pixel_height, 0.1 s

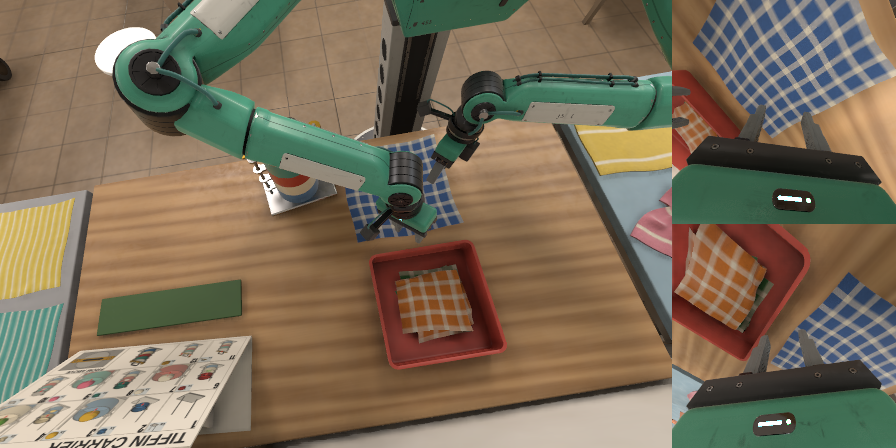R 122 661 230, 21 97 -11, -77 23 59, 43. L 206 664 387, -16 98 -15, 59 22 78, 53. Base. Camera 763, -6 93 36, 100 6 0

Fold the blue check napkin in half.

R408228098501483505502 L430164095502518495502
